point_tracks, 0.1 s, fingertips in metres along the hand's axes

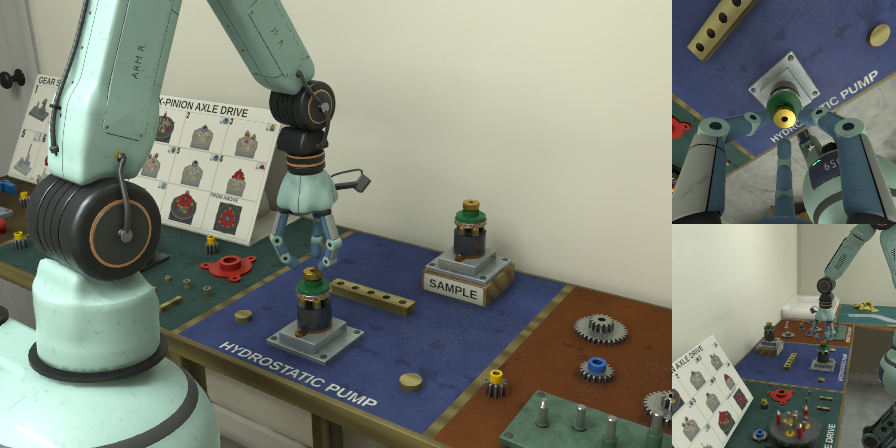R -40 54 1205, 4 92 38, -26 38 -89, 38, tips 0 -27 146, 24 13 147, -23 14 147. Base. Camera 657, -3 -93 -38
0: (306.1, 186.2, 1.159)
1: (315.2, 249.4, 1.231)
2: (304.7, 264.7, 1.179)
3 thumb: (0.000, -0.027, 0.146)
4 index: (0.024, 0.013, 0.147)
5 middle: (-0.023, 0.014, 0.147)
base: (0.000, 0.000, 0.000)

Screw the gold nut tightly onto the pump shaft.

0: (302.5, 165.9, 1.141)
1: (313.6, 228.9, 1.221)
2: (299.2, 248.6, 1.152)
3 thumb: (0.000, -0.038, 0.146)
4 index: (0.033, 0.019, 0.147)
5 middle: (-0.033, 0.019, 0.147)
